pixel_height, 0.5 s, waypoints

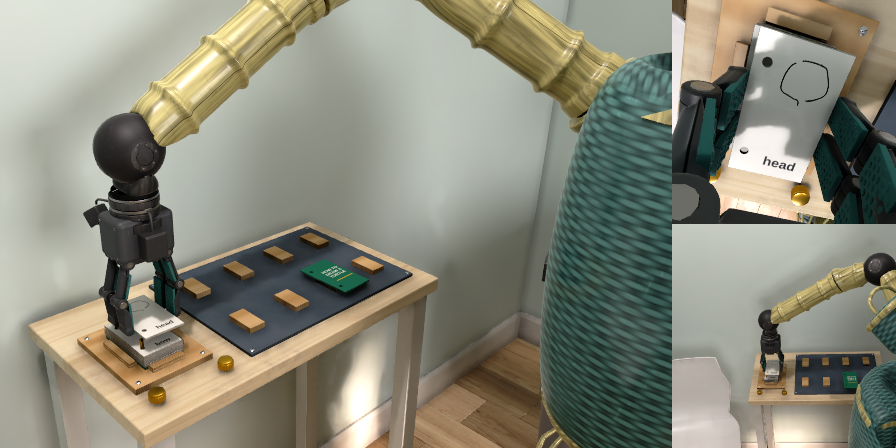R -251 490 807, -1 100 0, 70 1 71, 59. Camera 551, 1 40 92, 100 -3 0

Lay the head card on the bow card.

R141318048500500500491
